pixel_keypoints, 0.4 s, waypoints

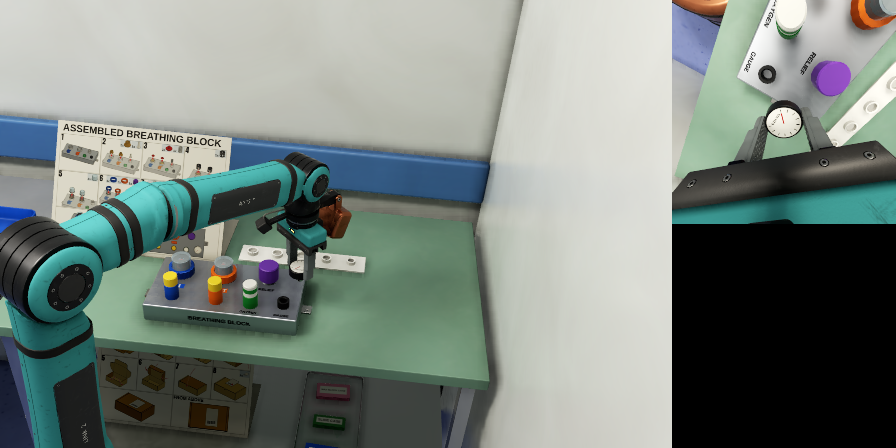R -76 92 1485, -6 82 58, -63 -47 61, 46. Base. Camera 1845, 5 -82 -57

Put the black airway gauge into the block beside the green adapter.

R448519479456599481439577479 B500500500
